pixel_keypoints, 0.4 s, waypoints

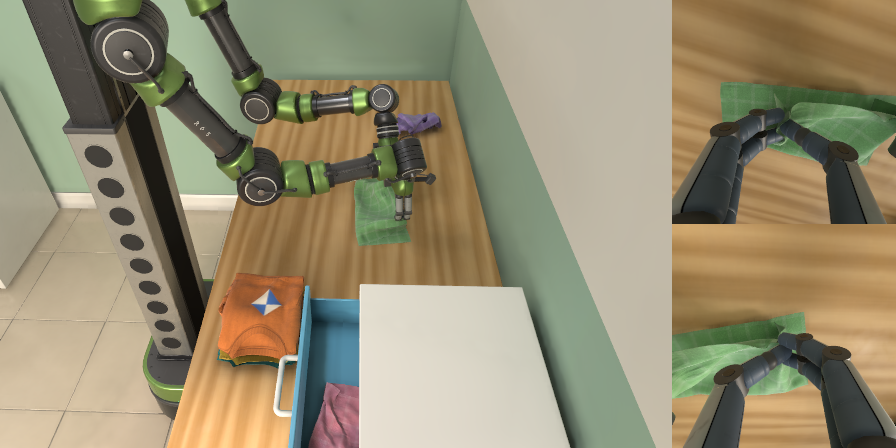R 175 -25 1382, 6 77 63, 8 63 -77, 0, tips 0 0 141, 12 2 145, -12 3 144. L 148 -127 1478, 4 70 71, 13 70 -70, 0, tips 0 5 142, 12 -8 145, -12 -6 144. Base. Camera 1765, -1 -74 -67

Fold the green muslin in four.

R566430526564480524565487525t500512493i500488494m500489495 L553382520551434519549428519t500487493i500515493m500511494 B500500500
